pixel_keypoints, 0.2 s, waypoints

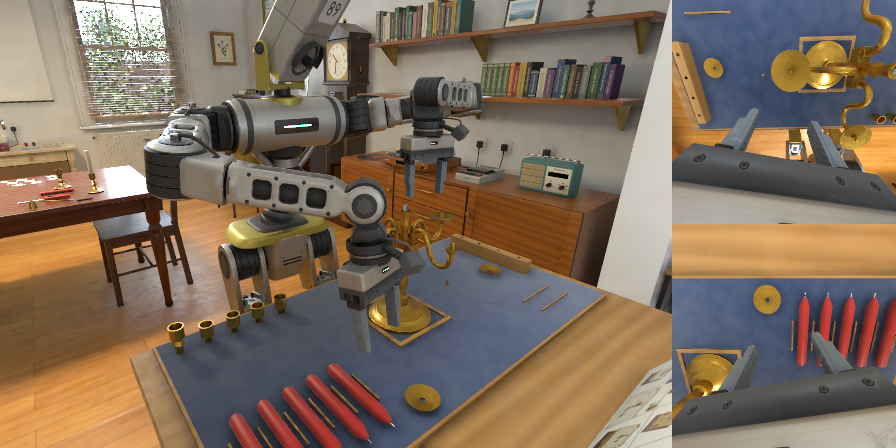R 68 167 605, 13 96 25, -64 27 -72, 74. L 202 -79 876, 2 94 33, -92 14 -36, 69. Base. Camera 1316, -1 -94 -35

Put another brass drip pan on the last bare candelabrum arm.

R558588504584672495552718496 L614377519595458517625451521 B500500500
